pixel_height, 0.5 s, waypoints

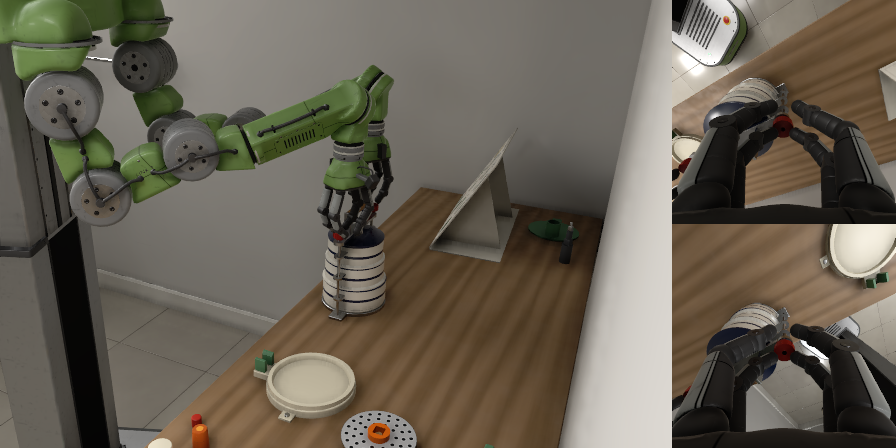R 33 501 1160, 0 100 -1, -80 -1 -59, 14, tips 18 -15 147, 18 15 146, -18 15 146, -18 -15 146. L 89 502 1348, 1 100 0, 81 -1 59, 14, tips 19 15 147, 18 -15 147, -18 -14 146, -18 15 147. Base. Camera 724, 1 39 92, 100 -3 0

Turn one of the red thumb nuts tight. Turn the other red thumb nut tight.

R338230217500586499501t500500500i500500500m500501500r500500500 L372198215500585501501t500501500i500500500m500497501r500501500
